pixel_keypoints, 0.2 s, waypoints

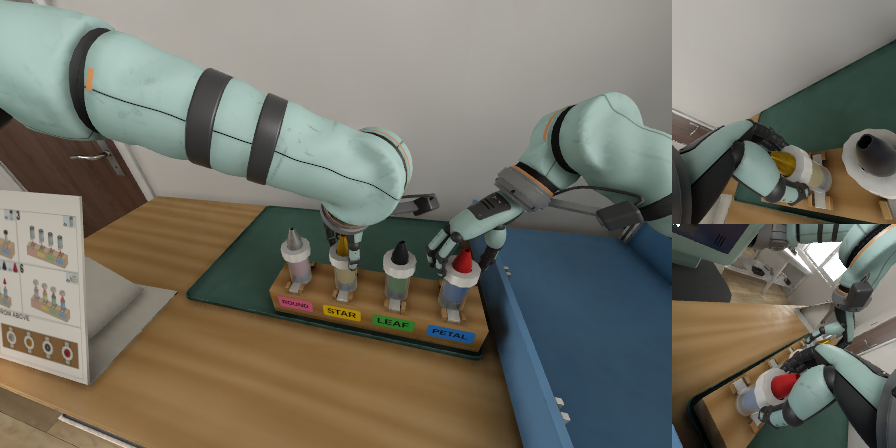R 183 63 361, 6 82 57, -100 6 2, 45, tips 13 10 105, 18 68 105, 3 67 105. L 14 46 404, 6 82 58, 36 52 -77, 46, tips 13 -9 105, 18 -68 105, 3 -68 106. Base. Head 14 21. Camera 1276, -6 -82 -57

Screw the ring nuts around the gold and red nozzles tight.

R647455501640562500608564500t502532492i499479496m500491498 L505441500514553519503527483t503467491i499521495m500511497 E500500
